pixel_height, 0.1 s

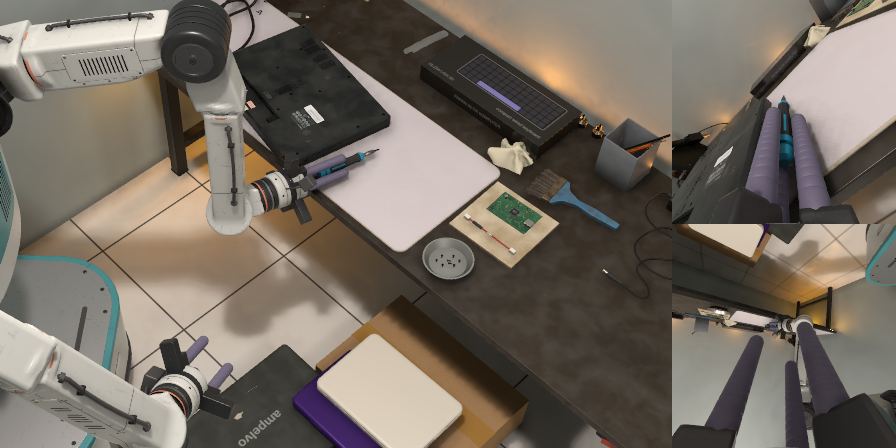R -162 1422 860, 23 57 79, -70 66 -27, 48. L 46 1555 1389, 84 8 54, 43 50 -75, 17. Camera 1582, 2 78 62, 100 -3 0

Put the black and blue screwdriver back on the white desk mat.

L339166024500500500483
